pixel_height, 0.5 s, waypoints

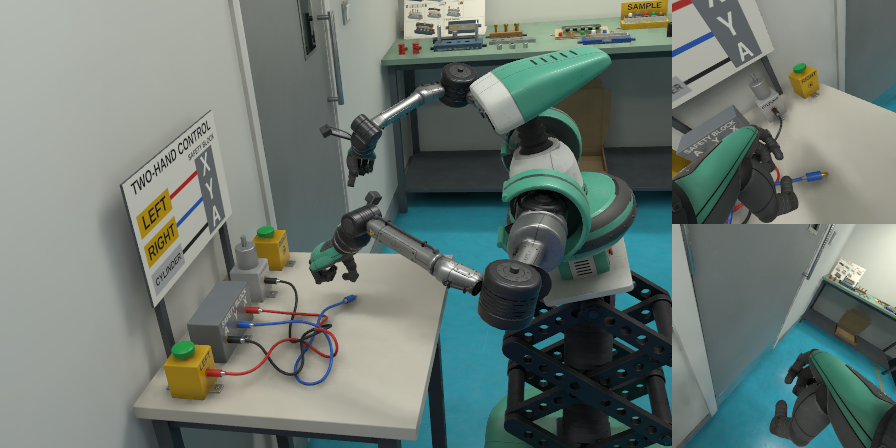R -52 794 1886, -26 97 1, 6 0 100, 14, tips 17 27 107, 17 68 108, 7 43 74, -10 40 66, -21 39 60. L -90 813 1403, 11 97 22, 90 0 -43, 13, tips 17 -27 106, 17 -67 108, 6 -43 74, -10 -40 66, -21 -39 60. Base. Camera 892, -5 43 90, 99 12 0

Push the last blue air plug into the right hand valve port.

R349182098500500500501t500500500i500500500m500500500r500500500l500500499 L340279078501505500501t500501500i500500500m500500500r500500499l500500500 B500500500
